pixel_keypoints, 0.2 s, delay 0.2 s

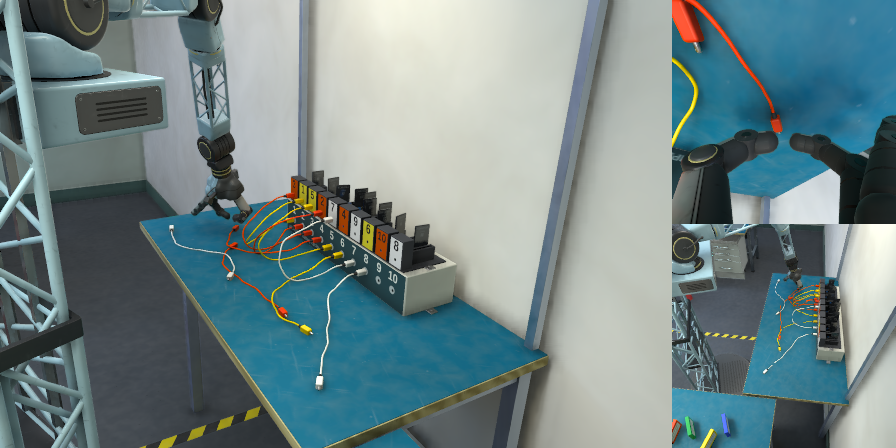R -335 -17 1789, 4 77 64, -89 -25 37, 13, tips 0 -19 158, 30 123 158, 0 17 160, -30 125 157. Camera 1493, 4 -93 -37

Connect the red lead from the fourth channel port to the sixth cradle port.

R391456490403498498391493496t500500500i500502499m500500500r500500500
